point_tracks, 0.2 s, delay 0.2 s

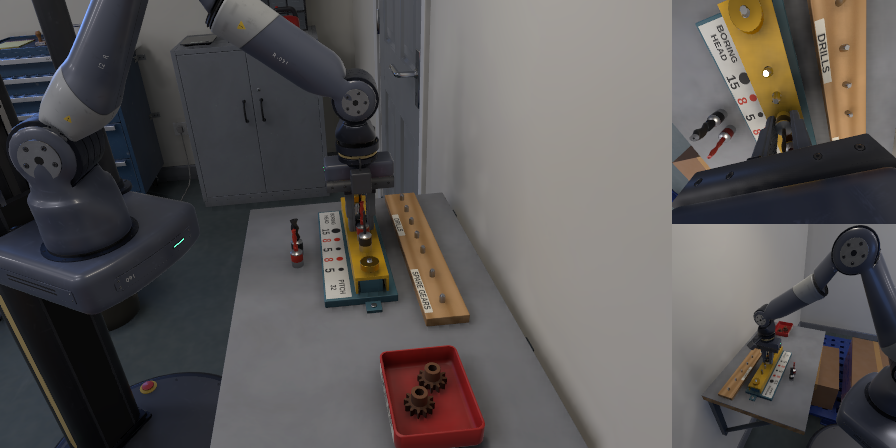R 44 -3 873, 7 86 50, 100 -9 2, 20. Base. Camera 502, -7 -86 -50
0: (357.0, 157.6, 0.813)
1: (348.5, 222.5, 0.872)
2: (371.5, 220.4, 0.873)
base: (0.000, 0.000, 0.000)

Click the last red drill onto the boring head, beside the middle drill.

0: (357.2, 154.9, 0.810)
1: (342.8, 220.7, 0.869)
2: (376.5, 217.9, 0.870)
